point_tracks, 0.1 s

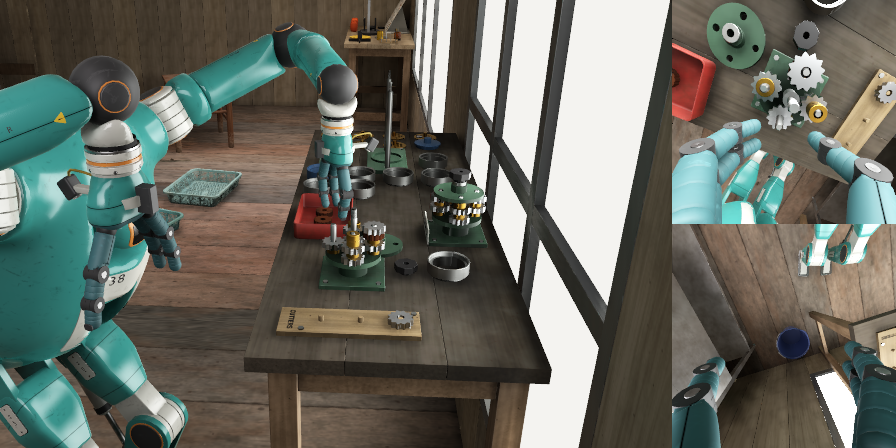R -244 73 781, 0 91 41, 33 -39 86, 126, tips 0 -75 146, 12 74 147, -12 74 147. L 1 -36 1262, -1 92 40, 33 38 -86, 51, tips 0 35 145, 12 -33 147, -12 -33 146. Base. Camera 633, 1 -91 -41
0: (118.3, 190.9, 0.732)
1: (92.3, 314.8, 0.719)
2: (165.7, 257.8, 0.844)
3: (0.000, -0.075, 0.146)
4: (0.012, 0.074, 0.147)
5: (-0.012, 0.074, 0.147)
10: (335.9, 144.8, 1.213)
11: (341.6, 211.0, 1.231)
12: (329.7, 198.0, 1.292)
13: (0.000, 0.035, 0.145)
14: (0.012, -0.033, 0.147)
15: (-0.012, -0.033, 0.146)
base: (0.000, 0.000, 0.000)

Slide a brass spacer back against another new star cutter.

0: (118.4, 190.9, 0.732)
1: (92.4, 314.8, 0.718)
2: (165.8, 257.8, 0.844)
10: (342.3, 144.5, 1.201)
11: (354.8, 209.8, 1.226)
12: (329.0, 199.7, 1.272)
